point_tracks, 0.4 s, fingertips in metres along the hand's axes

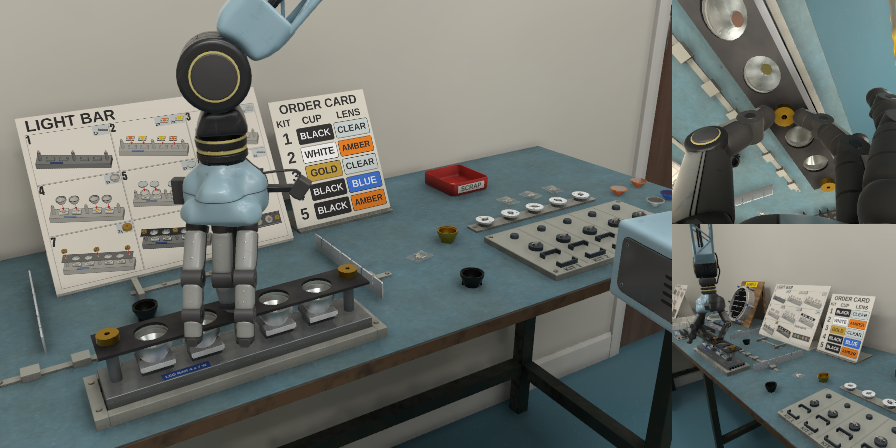R -127 85 842, 3 92 38, -6 38 -92, 20, tips 0 -22 175, 30 98 175, 0 21 177, -30 98 175. Base. Camera 1308, -4 -92 -39
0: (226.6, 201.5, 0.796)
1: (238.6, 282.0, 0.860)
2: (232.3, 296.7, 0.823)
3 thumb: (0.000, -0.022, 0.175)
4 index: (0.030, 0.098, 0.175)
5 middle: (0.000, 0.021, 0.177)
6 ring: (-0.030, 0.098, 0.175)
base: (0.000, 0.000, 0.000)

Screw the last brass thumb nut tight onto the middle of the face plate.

0: (225.5, 201.7, 0.796)
1: (242.9, 286.0, 0.849)
2: (226.4, 292.6, 0.834)
3 thumb: (0.000, -0.010, 0.171)
4 index: (0.030, 0.094, 0.176)
5 middle: (0.000, 0.001, 0.170)
6 ring: (-0.030, 0.094, 0.176)
